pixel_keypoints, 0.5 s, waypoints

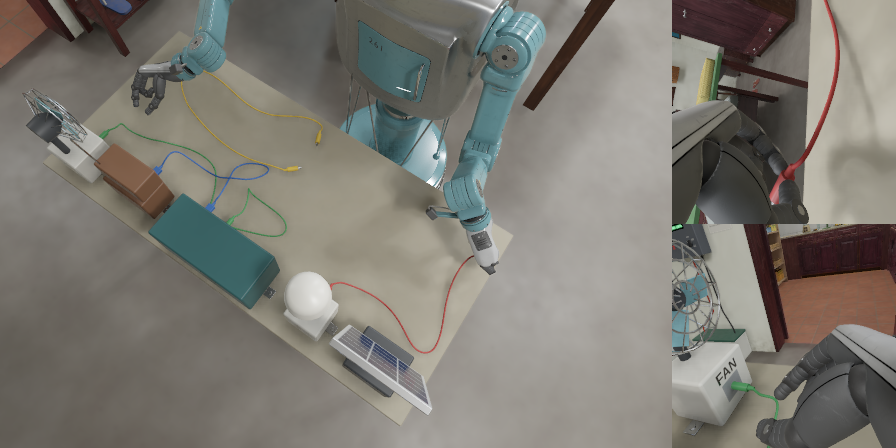R -484 -296 1136, -46 81 35, -82 -54 18, 12, tips 15 28 124, 15 67 126, 7 44 74. L 363 75 1087, 43 20 88, -26 -91 33, 2, tips 18 -34 106, 18 -58 108, 7 -44 64. Base. Camera 1841, 1 -34 -94

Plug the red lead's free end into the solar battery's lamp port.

R323256500313328500302317501t499500500i500500500m500500500 L631523495640536492641544494t501494497i501505498m500499499 B500500500
